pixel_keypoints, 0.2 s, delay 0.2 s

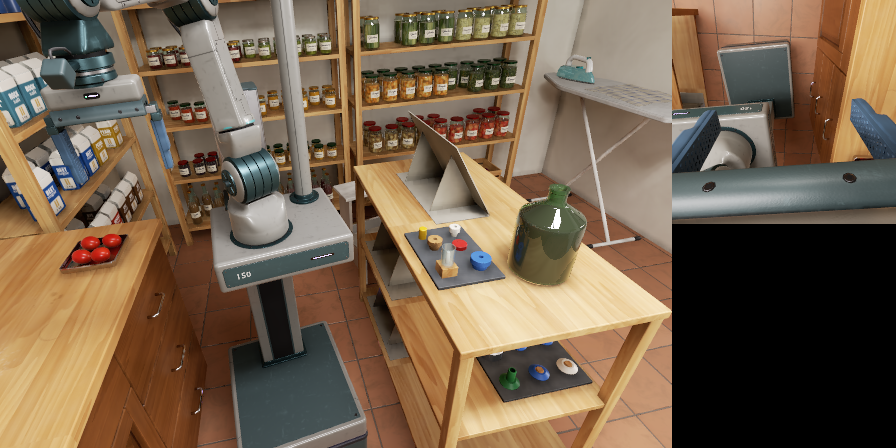R -313 -85 559, 6 85 53, -95 21 -23, 110. Base. Camera 1488, -6 -85 -53

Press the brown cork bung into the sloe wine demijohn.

R257286500 B514501618
